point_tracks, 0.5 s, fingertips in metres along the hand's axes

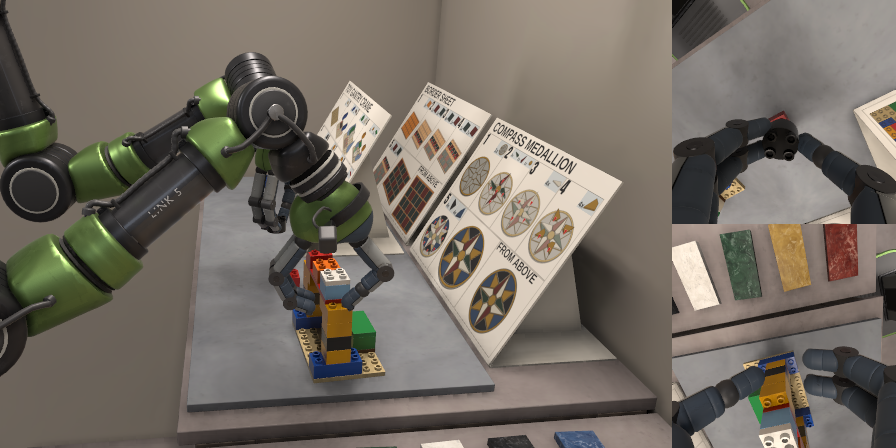R -9 98 766, -3 94 34, -100 -1 -6, 29, tips 0 -24 129, 12 23 131, -12 23 130. L -97 -9 1099, -4 94 34, 43 -29 86, 21, tips 0 19 144, 12 -20 146, -12 -20 146. Base. Camera 495, 3 -94 -34
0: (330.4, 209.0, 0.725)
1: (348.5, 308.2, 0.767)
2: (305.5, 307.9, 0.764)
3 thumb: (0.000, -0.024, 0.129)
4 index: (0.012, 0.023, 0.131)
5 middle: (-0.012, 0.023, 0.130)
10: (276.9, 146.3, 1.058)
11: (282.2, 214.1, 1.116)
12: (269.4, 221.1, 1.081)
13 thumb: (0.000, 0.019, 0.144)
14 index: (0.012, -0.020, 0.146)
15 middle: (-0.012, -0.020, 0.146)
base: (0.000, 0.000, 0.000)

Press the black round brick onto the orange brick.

0: (320.9, 284.5, 0.662)
1: (341.4, 390.4, 0.700)
2: (295.6, 384.9, 0.707)
10: (306.8, 138.6, 0.910)
11: (310.9, 220.2, 0.957)
12: (294.8, 222.7, 0.942)
13 thumb: (0.000, -0.011, 0.129)
14 index: (0.012, 0.005, 0.135)
15 middle: (-0.012, 0.007, 0.135)
